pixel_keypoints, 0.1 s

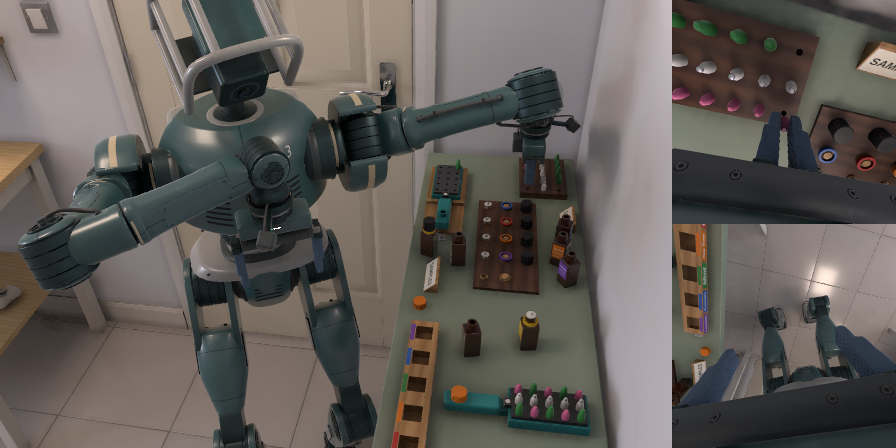R -87 76 1072, 8 79 61, -97 20 -14, 110. L 455 -110 1559, 9 78 62, -19 62 -76, 10. Base. Camera 952, -7 -79 -61

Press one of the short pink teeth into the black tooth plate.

R436481500 L690346492685417494686410491 B500500500
